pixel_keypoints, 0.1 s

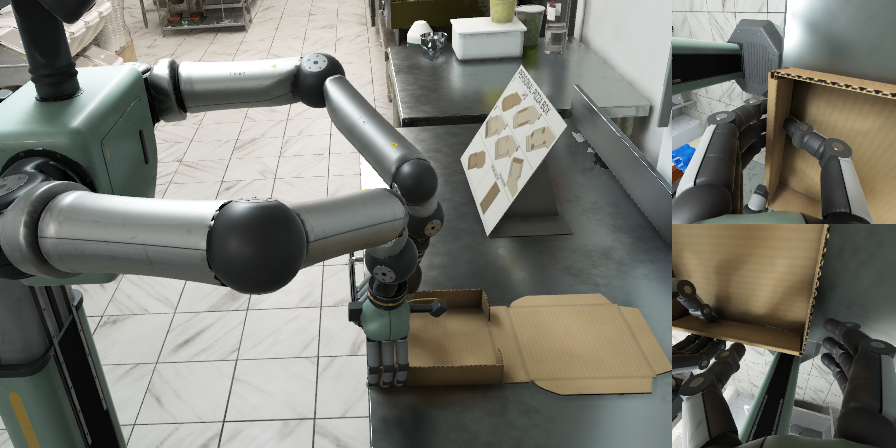R 73 217 1123, -3 73 69, 12 68 -72, 91, tips 0 -55 144, 23 52 147, 0 53 147, -23 53 146. L 75 181 1253, -31 83 46, 95 26 16, 4, tips 0 7 142, 23 -14 145, 0 -15 145, -23 -16 145. Base. Camera 812, -6 -86 -50

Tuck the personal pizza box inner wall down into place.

R548626502538656500548733504t500500500i500500500m500500500r500499500 L561567501543645500534641501t500491496i500506498m500506498r500506498 B500500500
